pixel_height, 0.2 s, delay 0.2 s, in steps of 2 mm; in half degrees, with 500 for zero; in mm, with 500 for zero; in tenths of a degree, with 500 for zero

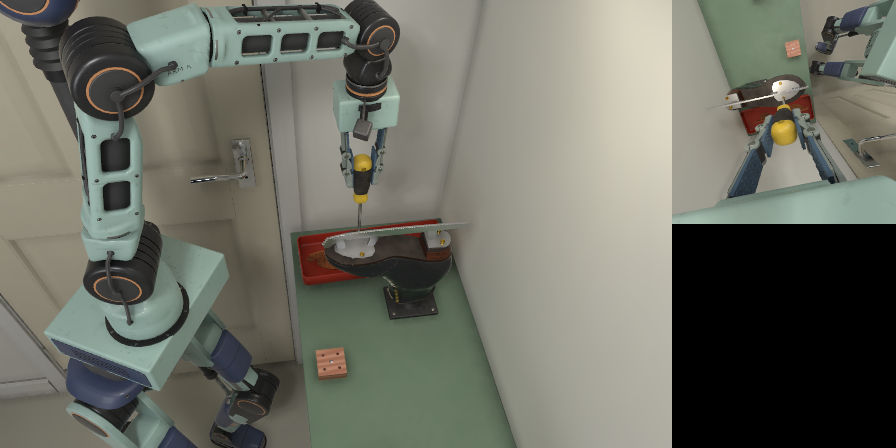R 46 696 711, 0 100 0, -98 0 -17, 32. Base. Camera 1891, 0 76 65, 100 0 0

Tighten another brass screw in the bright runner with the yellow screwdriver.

R361173597500587499469 B500500500
